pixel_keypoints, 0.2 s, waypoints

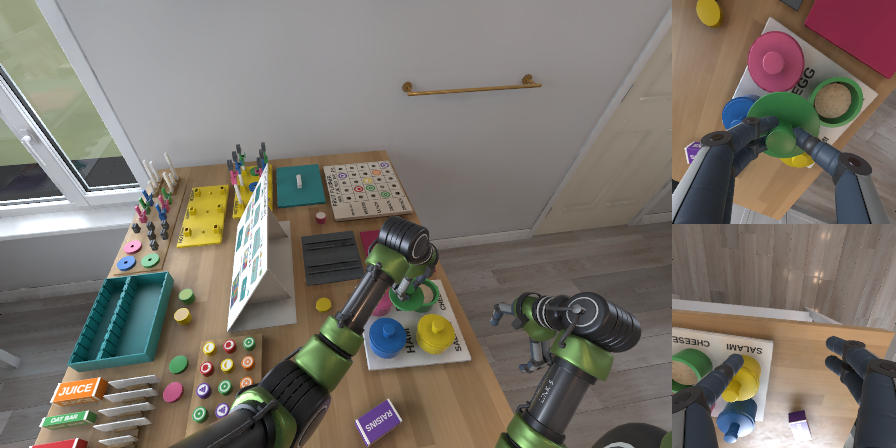R 393 264 699, 0 70 71, 33 67 -66, 90, tips 0 -54 145, 12 53 146, -12 53 146. L 181 165 781, -4 72 69, 85 -34 40, 14, tips 0 16 144, 12 -14 146, -12 -16 146. Base. Camera 1691, 0 -70 -71

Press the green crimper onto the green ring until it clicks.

R697635500658644497690708503t500500500i500500500m500500500 L594538556586580547581585555t500483493i500513495m500516494 B500500500
